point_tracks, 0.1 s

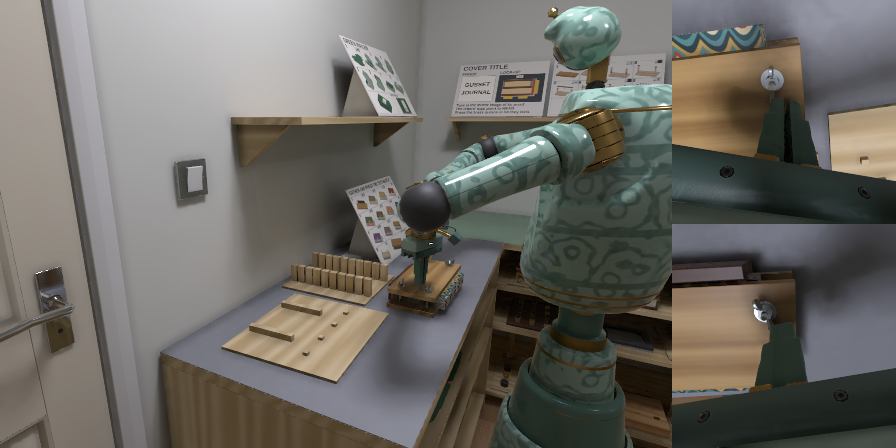R 308 85 1301, -1 97 26, 33 -24 91, 0. L 222 147 1069, -1 96 27, -76 17 -62, 3. Base. Camera 507, 0 -97 -25
0: (433.6, 213.2, 1.270)
1: (430.6, 250.5, 1.292)
2: (431.4, 248.6, 1.310)
10: (422.1, 235.2, 1.036)
11: (416.3, 279.8, 1.062)
12: (421.9, 277.5, 1.076)
base: (0.000, 0.000, 0.000)

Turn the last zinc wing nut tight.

0: (431.5, 210.9, 1.265)
1: (428.1, 249.7, 1.274)
2: (429.9, 245.2, 1.318)
10: (425.4, 232.3, 1.033)
11: (416.9, 278.0, 1.052)
12: (427.6, 273.9, 1.079)
